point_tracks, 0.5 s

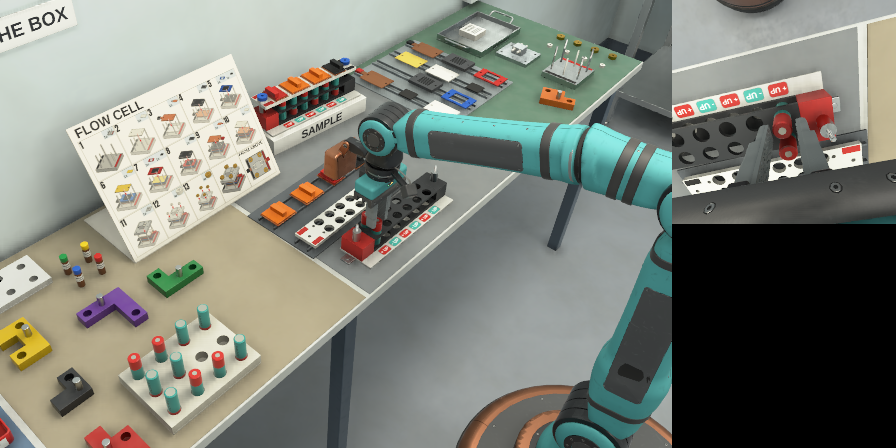R 86 -13 1412, -4 73 68, -67 49 -56, 27. Camera 1030, 3 -73 -68
0: (380.7, 171.8, 1.330)
1: (382.9, 211.3, 1.425)
2: (368.8, 222.1, 1.399)

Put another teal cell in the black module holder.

0: (350.5, 176.3, 1.237)
1: (355.1, 218.3, 1.332)
2: (339.4, 230.0, 1.306)
